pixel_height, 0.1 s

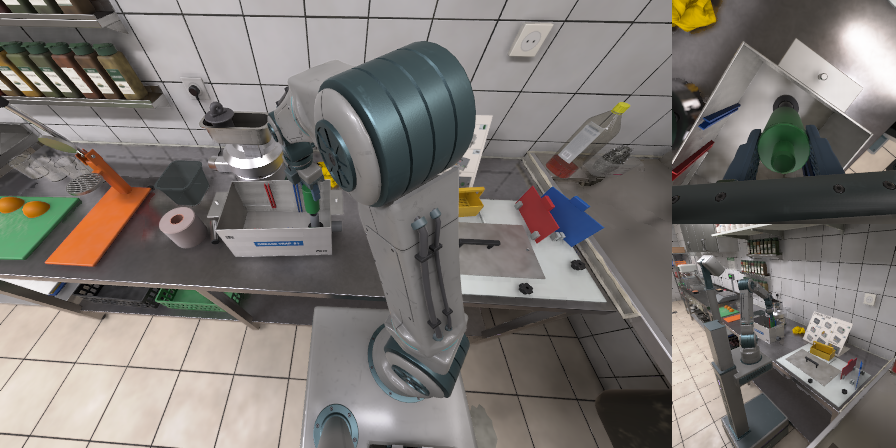R -74 486 468, 11 99 10, 66 0 -75, 44. Base. Head 3 54. Camera 705, 0 81 58, 100 0 0

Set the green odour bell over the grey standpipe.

R310192214500500500490 B500500500
